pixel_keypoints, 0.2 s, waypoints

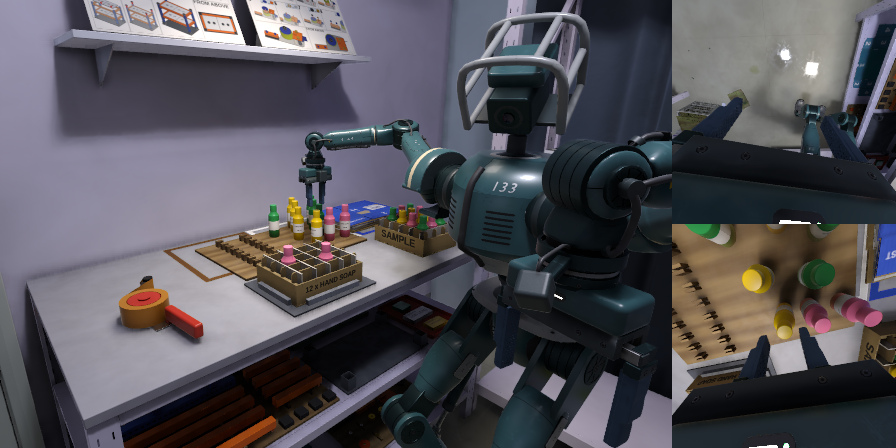R -70 -78 1442, 0 96 29, 75 -19 63, 42. L 215 162 406, 0 96 29, -46 -26 85, 110. Base. Camera 512, 0 -96 -29

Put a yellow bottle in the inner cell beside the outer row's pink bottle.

R478425505472478505486474505 B500500501
